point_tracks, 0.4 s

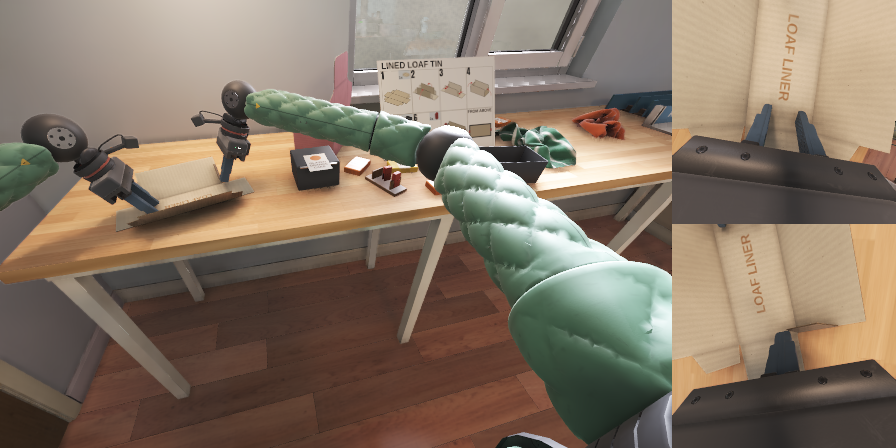R -310 -131 750, -36 83 42, -52 -55 65, 0. L -454 -43 664, 38 57 73, 45 58 -68, 34. Base. Camera 412, 0 -77 -64
0: (232.4, 134.2, 0.700)
1: (224.6, 177.6, 0.744)
2: (222.8, 174.4, 0.757)
10: (102.1, 170.7, 0.577)
11: (150.8, 211.4, 0.645)
12: (151.3, 199.7, 0.683)
base: (0.000, 0.000, 0.000)

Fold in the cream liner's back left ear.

0: (260.4, 140.5, 0.665)
1: (250.4, 185.6, 0.708)
2: (248.0, 182.1, 0.721)
10: (105.1, 173.4, 0.582)
11: (152.9, 213.6, 0.651)
12: (153.2, 201.9, 0.688)
